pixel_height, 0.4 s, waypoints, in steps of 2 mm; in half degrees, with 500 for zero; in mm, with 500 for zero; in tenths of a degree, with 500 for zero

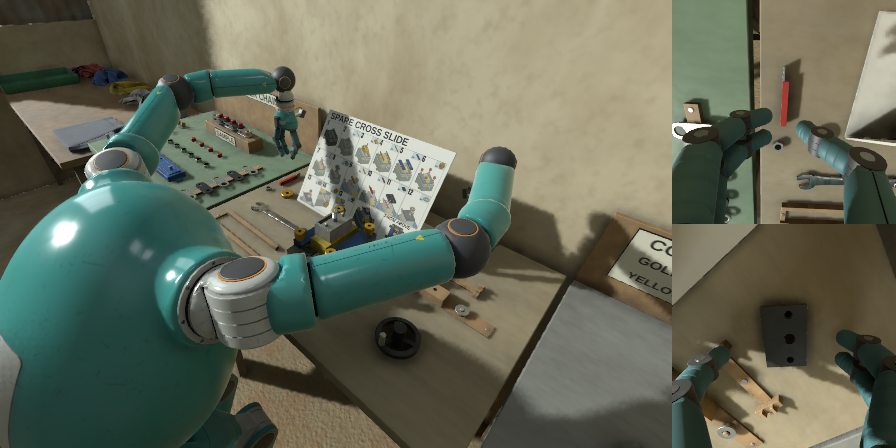R 349 566 654, -1 100 -1, 97 1 23, 99, tips 0 -60 146, 12 56 147, -12 57 147. L -151 505 1052, 0 100 0, 73 0 -69, 22, tips 0 20 145, 12 -19 146, -12 -19 147. Base. Camera 1453, 1 61 79, 100 -2 0

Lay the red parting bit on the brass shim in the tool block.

R467248440500500500472t500512499i500481491m500482492 L289166447500500500501t500500500i500500500m500500499 B500500500
